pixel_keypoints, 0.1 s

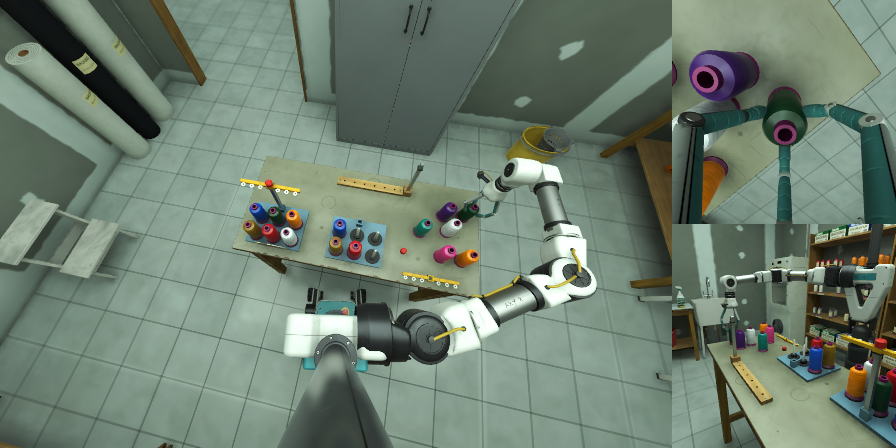R 597 -64 1031, 0 36 93, 100 -7 2, 48, tips 0 -29 199, 27 16 199, -27 16 199. Base. Camera 1034, -1 -36 -93

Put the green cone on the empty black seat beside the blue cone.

R655452469631473472644472472t500520494i475485491m526484491 B500500500
